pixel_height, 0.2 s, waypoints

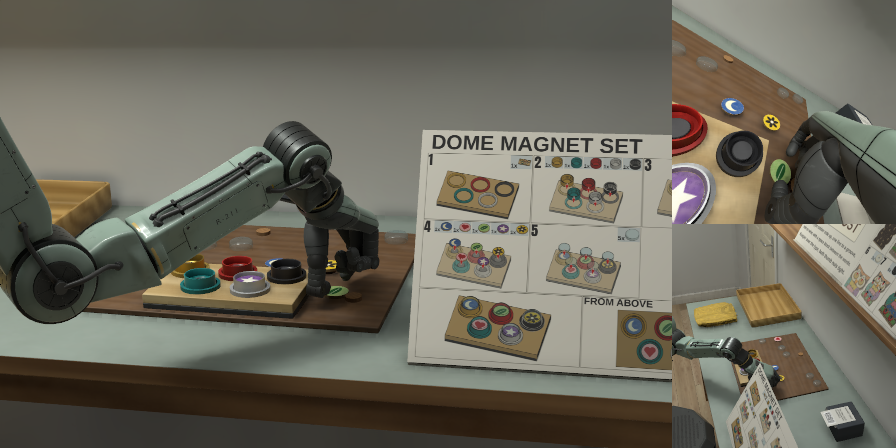R -19 604 1486, -1 100 0, 51 1 86, 25, tips 22 25 129, 22 88 130, 8 52 89, -13 48 79. Base. Camera 622, -1 32 95, 100 3 0

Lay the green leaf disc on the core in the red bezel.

R336288016500500500501t500499501i500500500m500500500r500500500
